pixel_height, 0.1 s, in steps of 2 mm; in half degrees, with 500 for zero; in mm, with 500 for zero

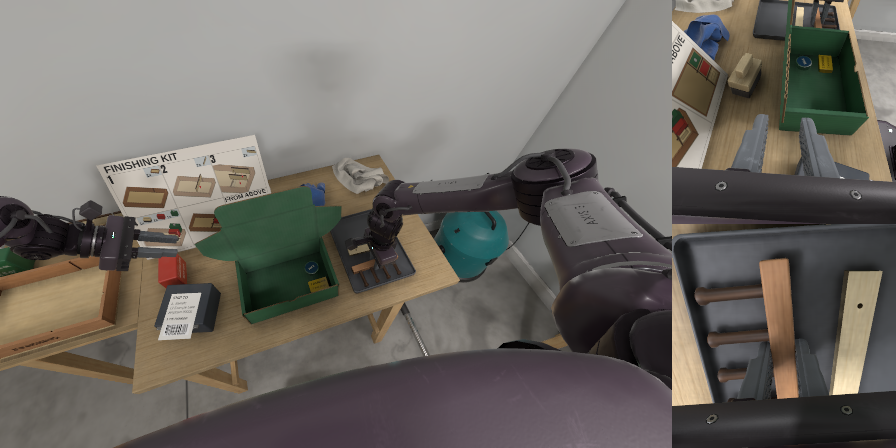R 122 747 390, 0 100 0, -35 0 94, 19. L -382 545 326, 78 57 26, 32 0 -95, 28. Camera 1565, 0 81 58, 100 0 0

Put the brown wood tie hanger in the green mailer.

R375261410500500500481 L170245510500500500500
